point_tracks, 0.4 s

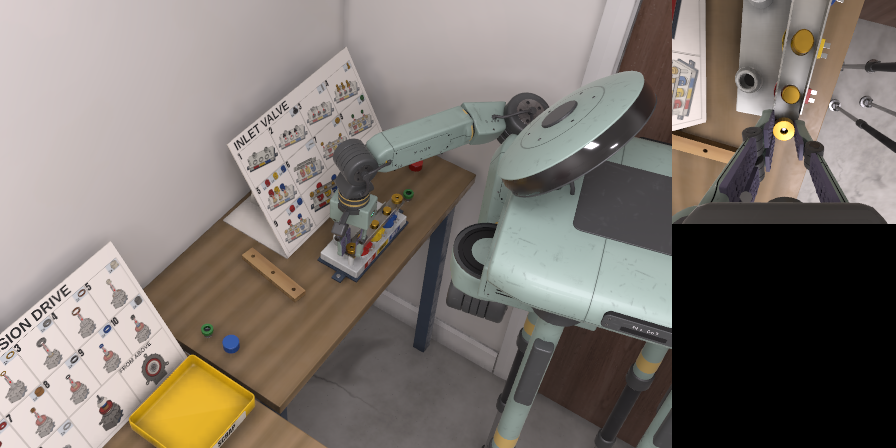R 33 47 1736, -2 67 74, 91 31 -26, 22. Base. Camera 2178, 2 -66 -75
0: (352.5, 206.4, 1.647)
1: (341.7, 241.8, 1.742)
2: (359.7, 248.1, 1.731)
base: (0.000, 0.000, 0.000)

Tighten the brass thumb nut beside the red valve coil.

0: (352.5, 205.7, 1.645)
1: (338.6, 239.5, 1.743)
2: (362.9, 248.4, 1.728)
